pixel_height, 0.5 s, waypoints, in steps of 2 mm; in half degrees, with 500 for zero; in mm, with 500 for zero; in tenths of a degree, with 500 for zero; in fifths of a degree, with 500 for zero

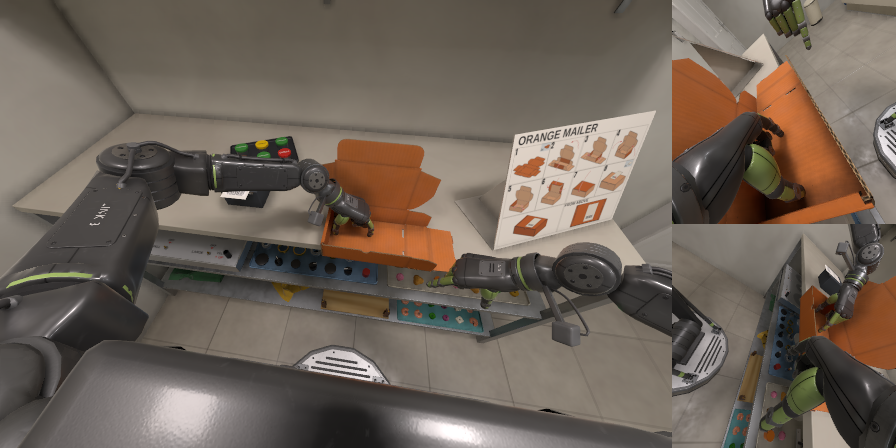R 275 504 176, 3 100 1, -91 2 41, 72, tips 15 -12 123, 15 106 124, 6 44 74, -10 40 68, -21 39 60. L 51 532 363, 1 100 0, -100 1 7, 57, tips 15 4 124, 16 -92 125, 6 -44 70, -10 -41 62, -22 -40 56. Base. Head 8 54. Camera 1408, 0 80 60, 100 0 0

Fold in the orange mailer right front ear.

R450269453500517502501t500500500i500500500m500500500r500500499l500500501 L352235430499500501496t500495501i499498500m500500502r500500502l501501502 B500500500
